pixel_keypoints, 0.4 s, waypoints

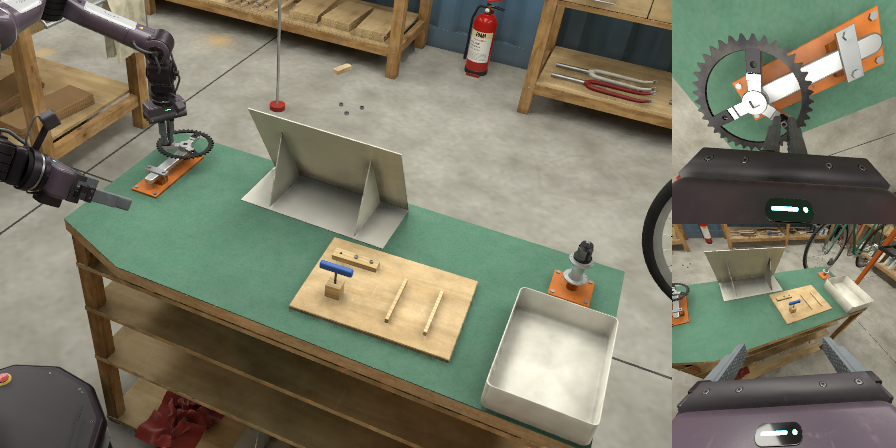R -395 -54 1223, 62 23 75, 68 31 -66, 110. L -483 -243 2033, -7 79 61, -82 31 -49, 9. Base. Camera 1992, 7 -79 -61

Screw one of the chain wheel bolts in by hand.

R207423500 L328316500324373501339371499 B500500500
